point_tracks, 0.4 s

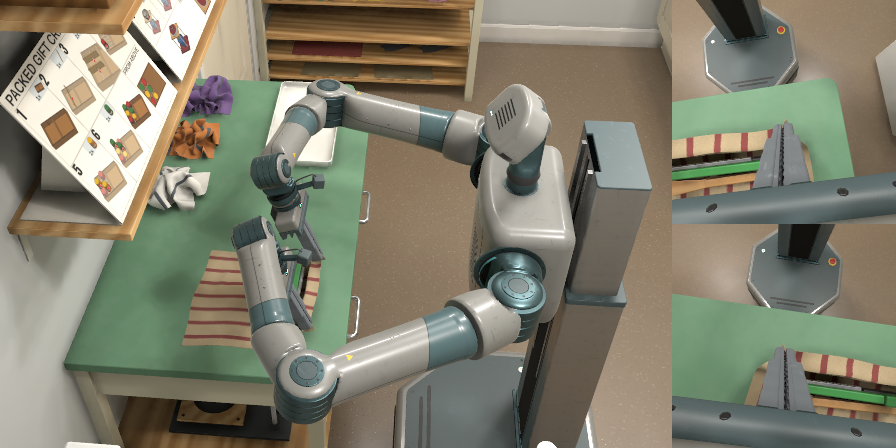R -46 69 1862, 36 70 62, -10 69 -72, 2. L -67 208 1717, 36 70 61, -10 68 -72, 2. Base. Camera 2195, -2 -73 -69
0: (295.0, 216.3, 1.787)
1: (315.8, 249.6, 1.870)
2: (314.6, 256.4, 1.854)
10: (281.2, 283.7, 1.643)
11: (303.0, 324.7, 1.709)
12: (304.4, 316.7, 1.725)
base: (0.000, 0.000, 0.000)

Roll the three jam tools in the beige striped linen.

0: (273.0, 216.8, 1.796)
1: (302.8, 247.5, 1.870)
2: (301.6, 254.7, 1.853)
10: (257.3, 284.0, 1.651)
11: (288.7, 323.1, 1.708)
12: (290.3, 314.4, 1.726)
